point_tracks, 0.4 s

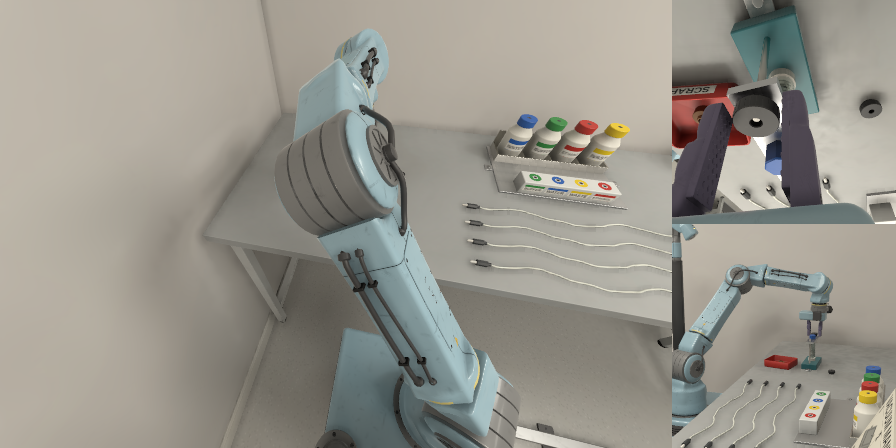R 47 -177 598, 0 61 79, 27 -76 59, 33. Camera 489, 0 -61 -79
0: (357.6, 102.0, 0.503)
1: (351.6, 157.6, 0.582)
2: (356.4, 144.9, 0.613)

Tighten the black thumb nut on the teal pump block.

0: (351.4, 102.4, 0.500)
1: (356.0, 156.9, 0.582)
2: (342.1, 146.4, 0.608)
